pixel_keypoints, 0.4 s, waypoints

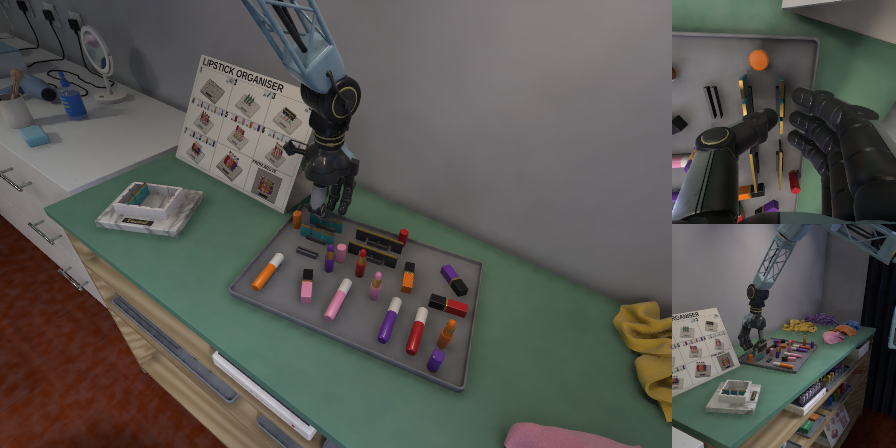R -19 -38 832, -3 70 71, 42 -64 64, 12, tips 0 -19 176, 30 17 178, 0 17 178, -30 16 178. Camera 581, 8 -76 -65

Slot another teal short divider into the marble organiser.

R491427523486495518493479523t500500500i500500500m500500500r500501500
